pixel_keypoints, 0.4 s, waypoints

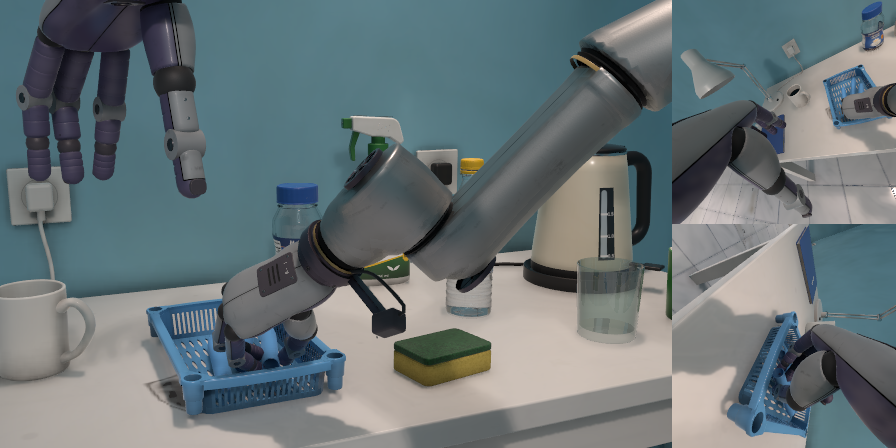R -69 141 757, -2 63 78, -98 12 -13, 13, tips 16 36 136, 24 66 138, 6 65 137, -11 28 71. L -132 -37 471, 1 98 18, 72 12 -68, 106, tips 17 12 136, 28 -115 137, 6 -116 138, -18 -116 134. Camera 310, -1 -98 -18

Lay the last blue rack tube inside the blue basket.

R427613502443703500424707502t501507498i500496499m500496498r500500500 L287136500
